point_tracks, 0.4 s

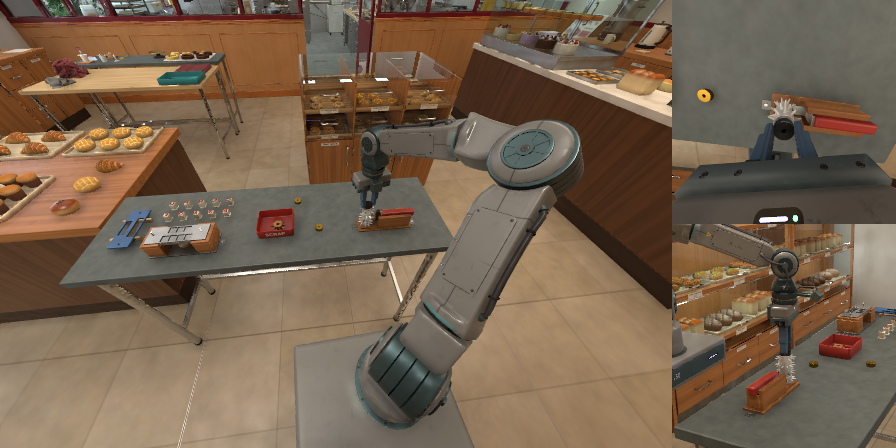R 110 -74 766, 0 67 74, 94 -25 23, 28. Base. Camera 636, 0 -67 -74
0: (371.5, 171.9, 0.678)
1: (360.9, 203.1, 0.761)
2: (373.6, 199.9, 0.772)
base: (0.000, 0.000, 0.000)

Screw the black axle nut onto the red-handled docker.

0: (371.4, 172.4, 0.679)
1: (364.3, 202.0, 0.767)
2: (370.1, 201.6, 0.768)
